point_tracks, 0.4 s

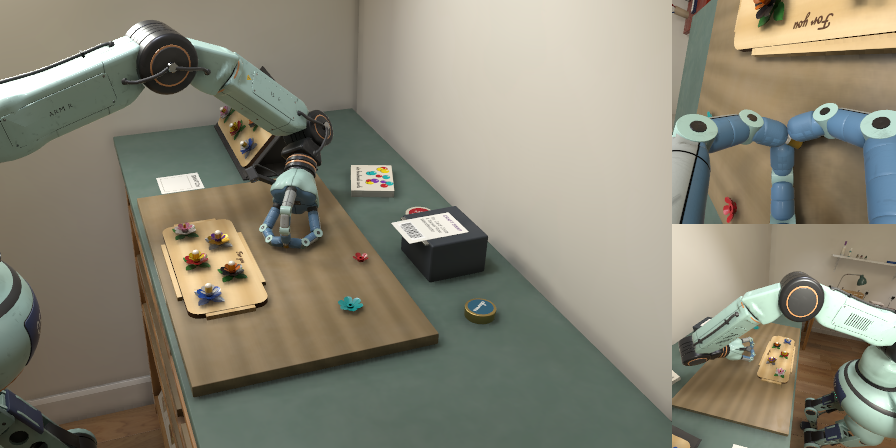R -90 37 1410, -14 86 -50, 7 51 86, 4, tips 0 -6 131, 12 5 131, -11 5 131. Base. Camera 761, 1 -87 -49
0: (295.7, 187.8, 1.470)
1: (283.5, 240.7, 1.400)
2: (285.2, 247.4, 1.421)
3: (0.000, -0.006, 0.131)
4: (0.012, 0.005, 0.131)
5: (-0.011, 0.005, 0.131)
base: (0.000, 0.000, 0.000)

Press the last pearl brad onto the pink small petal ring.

0: (295.8, 188.6, 1.470)
1: (283.1, 240.0, 1.395)
2: (285.6, 249.6, 1.425)
3: (0.000, -0.012, 0.131)
4: (0.017, 0.008, 0.132)
5: (-0.017, 0.008, 0.132)
